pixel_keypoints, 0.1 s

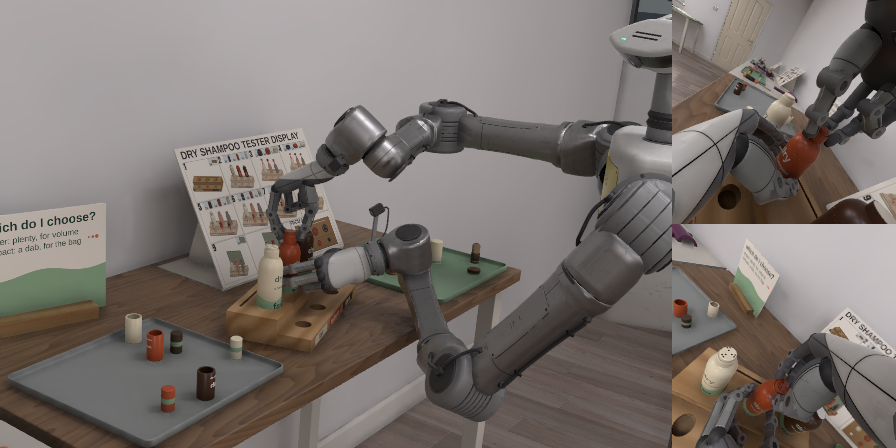R -84 16 1669, -8 95 29, -94 -17 31, 18, tips 16 33 134, 26 68 135, 6 66 135, -11 46 60. L -87 91 1685, -86 19 48, 44 -22 87, 38, tips 14 -22 134, 27 -76 135, 7 -77 136, -11 -46 60. Base. Camera 1497, 7 -96 -28

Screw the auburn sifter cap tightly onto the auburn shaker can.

R458419498458515498450510501t497519494i497490497m500493497r500499501 L508555500459566496448575504t503481496i499508498m499509498r500501500 B500500500
